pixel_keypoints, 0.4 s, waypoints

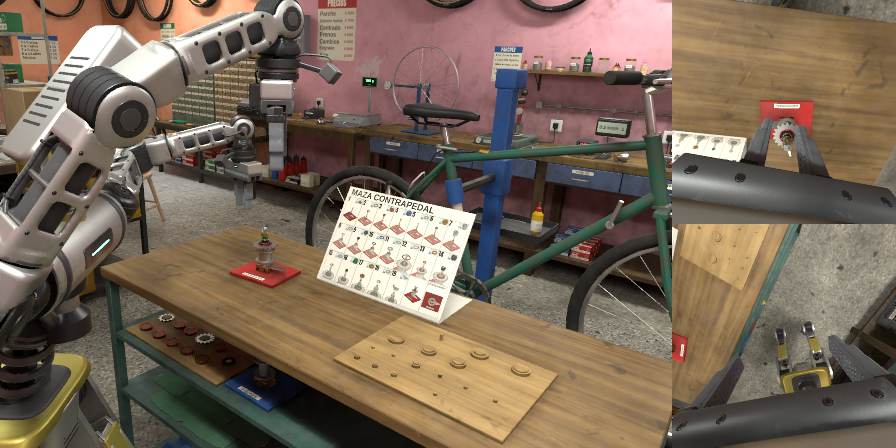R -93 -112 878, -3 95 31, 4 31 -95, 110. L -256 -58 1494, -3 95 30, -70 -24 68, 30. Base. Camera 661, 3 -95 -31

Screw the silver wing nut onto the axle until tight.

done
